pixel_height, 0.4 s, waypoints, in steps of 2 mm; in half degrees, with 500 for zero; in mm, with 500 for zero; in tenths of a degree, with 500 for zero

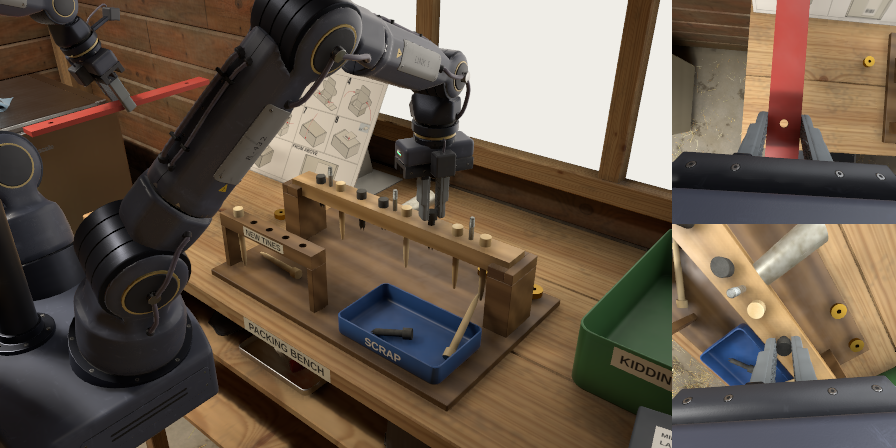R 135 492 925, 0 100 0, 96 0 28, 16. L -437 398 1248, 29 91 31, 72 0 -69, 36. Base. Camera 1492, -2 48 88, 100 4 0

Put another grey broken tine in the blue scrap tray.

R431165540502508502491 L122101547500500500488 B500500500
